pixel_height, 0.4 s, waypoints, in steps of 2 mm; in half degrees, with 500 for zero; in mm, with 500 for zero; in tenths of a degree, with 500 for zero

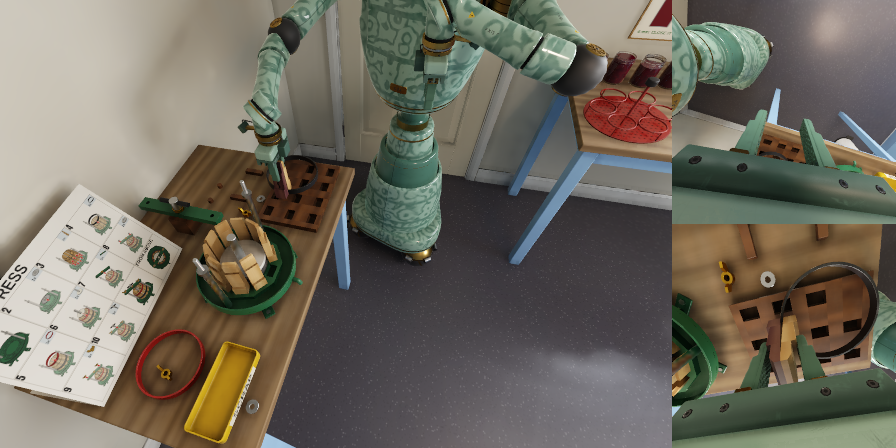R -211 700 719, -1 100 -1, 27 1 96, 33. L 200 514 766, 0 100 0, -15 0 -99, 45. Base. Camera 1628, -5 80 60, 100 6 0

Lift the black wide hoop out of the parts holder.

R280171462500500500467 L427097557500500500500
